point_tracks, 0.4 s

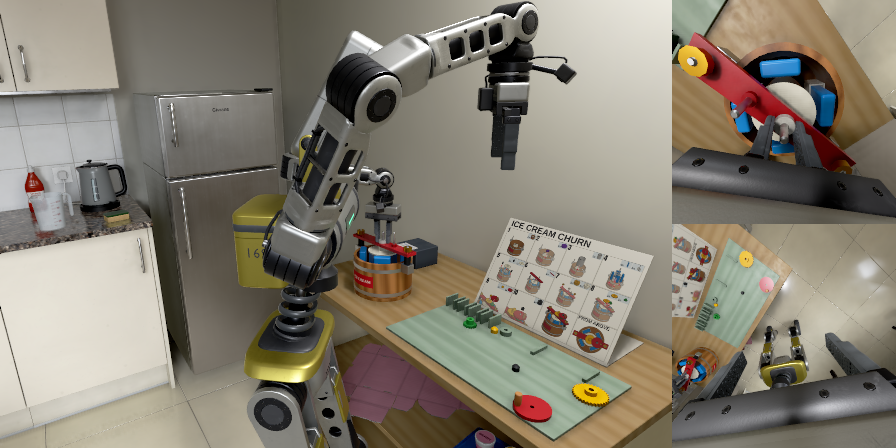R 285 -116 804, 3 95 30, -18 30 -94, 110. L 159 50 1584, 3 95 31, -90 -11 41, 27. Base. Camera 712, -2 -95 -30
0: (507.3, 81.9, 0.767)
1: (495.9, 149.1, 0.864)
2: (507.5, 161.9, 0.743)
10: (382.2, 203.5, 1.547)
11: (375.6, 237.0, 1.594)
12: (388.7, 238.6, 1.574)
base: (0.000, 0.000, 0.000)

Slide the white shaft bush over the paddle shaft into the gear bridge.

0: (507.7, 81.5, 0.770)
1: (496.2, 148.7, 0.867)
2: (507.9, 161.1, 0.745)
10: (382.1, 203.4, 1.548)
11: (373.3, 236.7, 1.597)
12: (391.1, 238.9, 1.571)
